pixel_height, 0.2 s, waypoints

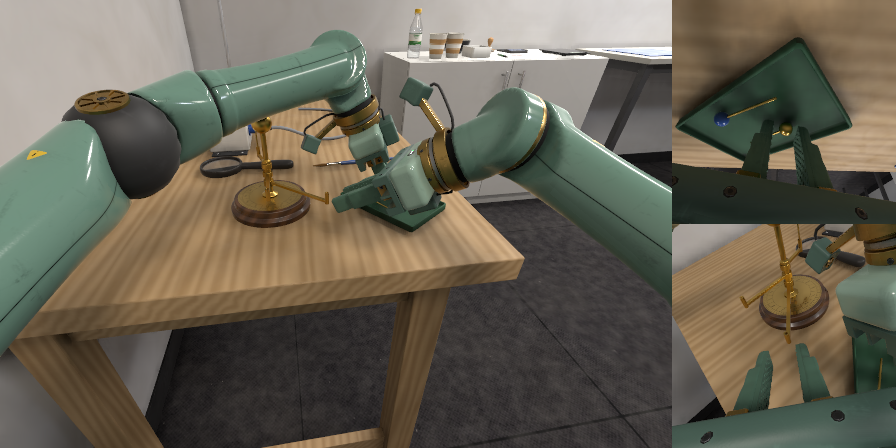R 17 215 394, -77 53 36, 44 2 90, 26. L 91 257 510, 43 90 5, 4 -7 100, 23. Camera 279, 0 55 84, 100 0 0

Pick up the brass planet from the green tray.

R347196064 L388187018501499500500
